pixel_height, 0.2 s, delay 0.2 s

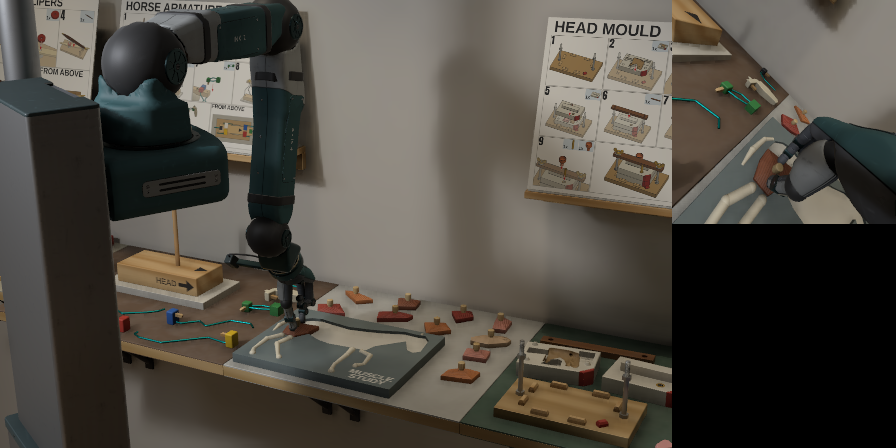R -87 780 1793, 0 100 0, 46 -1 89, 10, tips 15 30 124, 15 64 125, 6 44 71. Camera 820, -1 31 95, 100 2 0

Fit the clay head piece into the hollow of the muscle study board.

R296314049500500500501t500500500i501501500m500499503
